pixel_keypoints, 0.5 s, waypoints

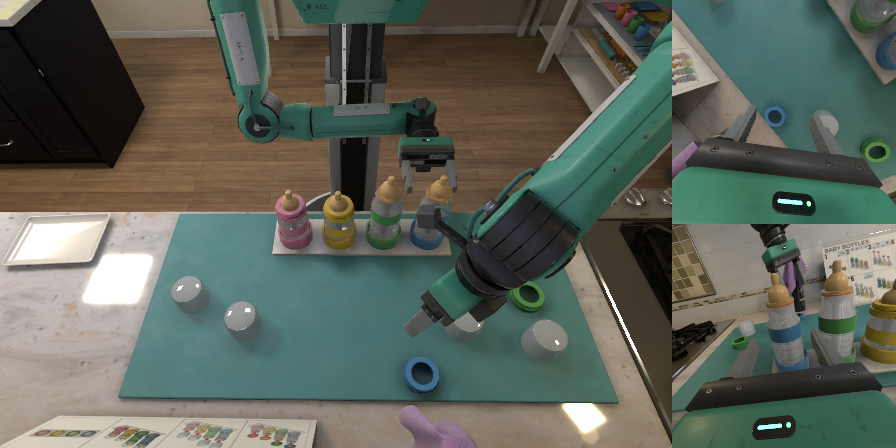R 192 -77 751, -1 82 -58, -100 1 3, 77. L 142 128 547, -25 56 79, 76 -39 52, 79. Base. Camera 668, -2 -60 -80

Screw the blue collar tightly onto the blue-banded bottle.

R586380500618441500570442500 L604668576614686541563734588 B500500500
